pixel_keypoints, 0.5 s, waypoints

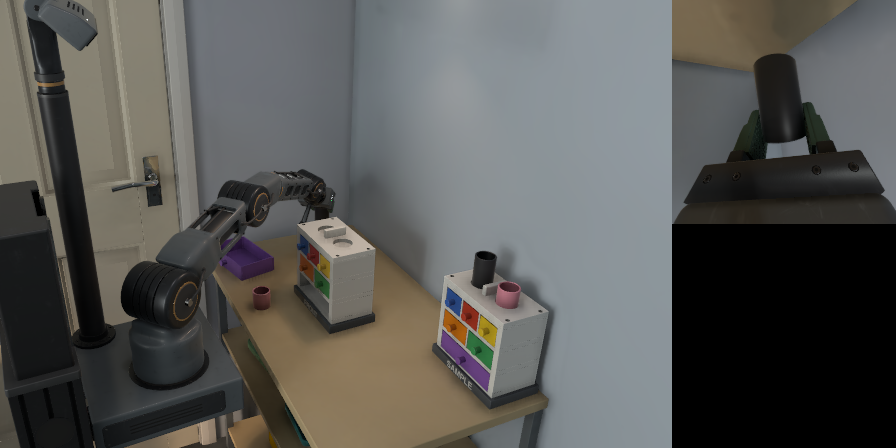R -41 -59 1901, 20 26 94, -96 -14 24, 44. Base. Camera 870, 2 -91 -42

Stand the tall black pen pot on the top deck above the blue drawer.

R477415443496438447478435446 B500500500
